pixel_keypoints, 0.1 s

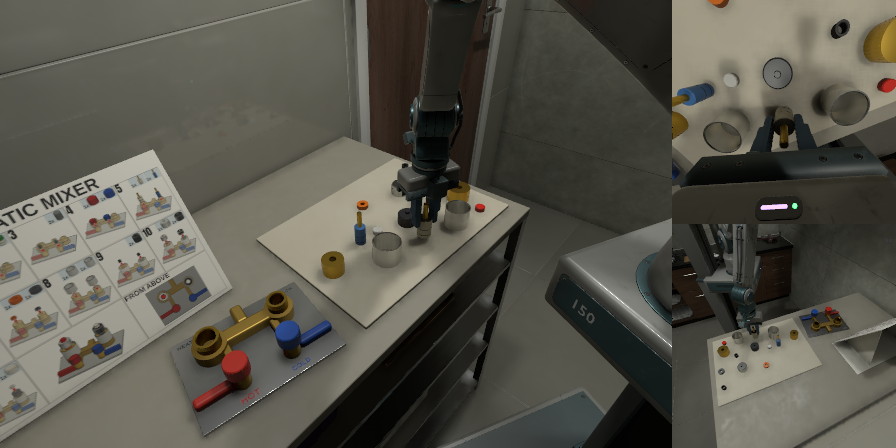R 184 -12 807, 7 78 62, 93 -27 24, 28. Base. Camera 571, -8 -78 -62

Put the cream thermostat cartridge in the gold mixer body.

R585395460578477468586472460 B500500500
